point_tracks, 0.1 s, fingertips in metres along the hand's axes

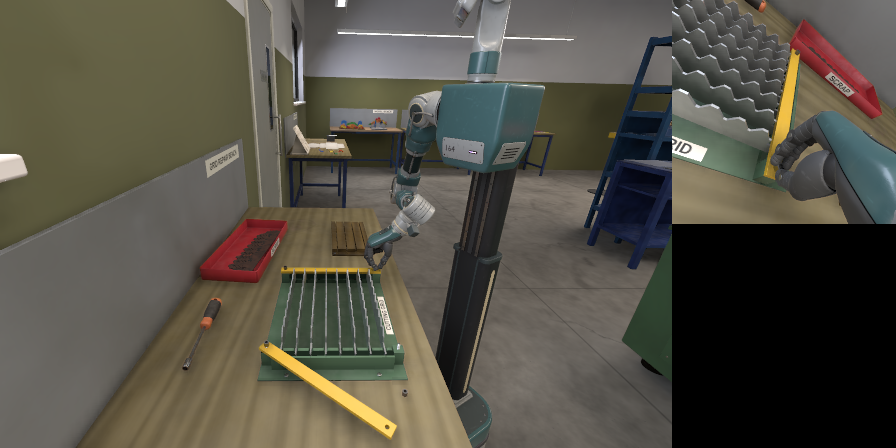R 133 134 987, -3 92 39, -99 -9 14, 0, tips 9 40 124, 23 53 125, 6 56 125, -10 43 56, -22 42 51. Base. Camera 553, 2 -93 -38
0: (379.8, 230.7, 0.940)
1: (379.8, 265.2, 0.985)
2: (373.5, 264.5, 0.988)
3 thumb: (0.009, 0.040, 0.124)
4 index: (0.023, 0.053, 0.125)
5 middle: (0.006, 0.056, 0.125)
6 ring: (-0.010, 0.043, 0.056)
7 little: (-0.022, 0.042, 0.051)
base: (0.000, 0.000, 0.000)

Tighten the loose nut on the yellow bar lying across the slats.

0: (379.5, 230.5, 0.939)
1: (379.7, 265.0, 0.985)
2: (373.1, 264.3, 0.987)
3 thumb: (0.010, 0.039, 0.124)
4 index: (0.023, 0.054, 0.125)
5 middle: (0.006, 0.057, 0.125)
7 little: (-0.021, 0.041, 0.051)
